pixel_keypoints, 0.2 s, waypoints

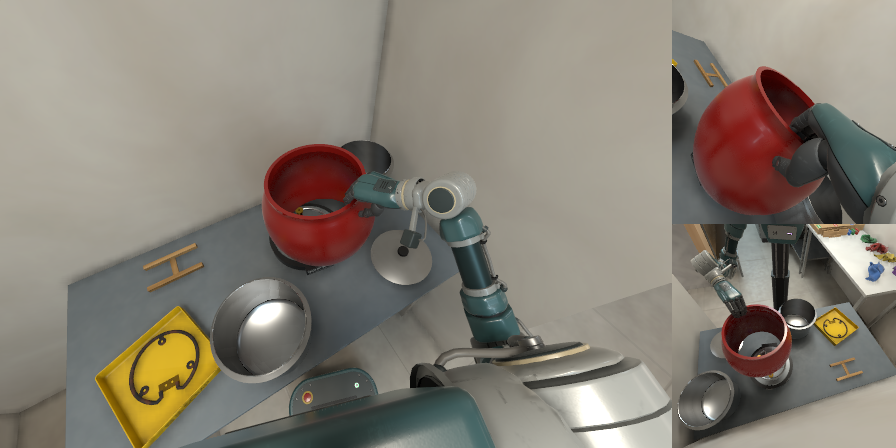R 47 -33 590, -27 33 91, -83 -55 -5, 8, tips 14 32 123, 18 58 123, 4 52 124, -13 56 122, -27 68 109. Base. Head -12 56. Camera 815, 0 -56 -83

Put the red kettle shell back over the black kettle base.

R522432528507469522500463521t503544475i501482492m501492496r501492496l501498500 B500500500
